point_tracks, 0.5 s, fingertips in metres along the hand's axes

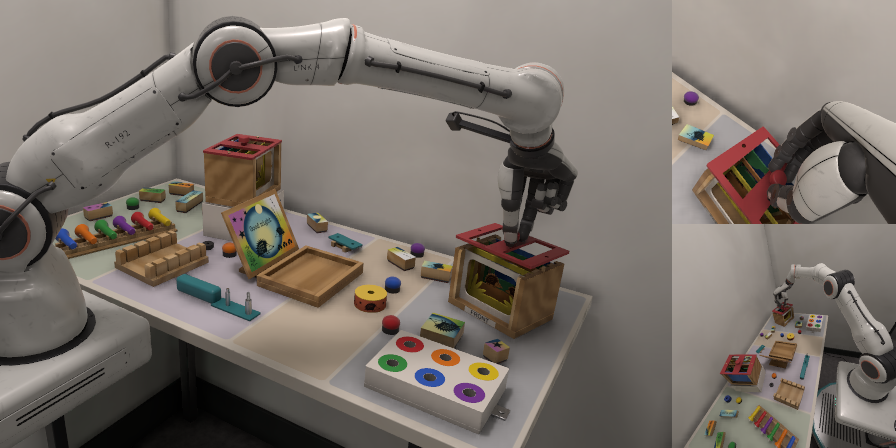R 313 13 1085, -4 92 38, 52 -31 80, 12, tips 21 48 176, 35 83 179, 9 81 177, -14 61 80, -31 59 72. Base. Camera 581, 5 -92 -39
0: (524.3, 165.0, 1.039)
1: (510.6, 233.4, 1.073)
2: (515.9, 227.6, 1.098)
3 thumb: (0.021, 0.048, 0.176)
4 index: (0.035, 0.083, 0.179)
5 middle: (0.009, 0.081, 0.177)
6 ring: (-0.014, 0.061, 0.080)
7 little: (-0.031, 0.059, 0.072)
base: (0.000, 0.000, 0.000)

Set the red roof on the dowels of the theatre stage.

0: (523.3, 168.0, 1.038)
1: (510.9, 234.7, 1.079)
2: (514.4, 230.8, 1.095)
3 thumb: (0.023, 0.066, 0.171)
4 index: (0.032, 0.071, 0.175)
5 middle: (0.008, 0.075, 0.175)
6 ring: (-0.014, 0.060, 0.079)
7 little: (-0.030, 0.059, 0.072)
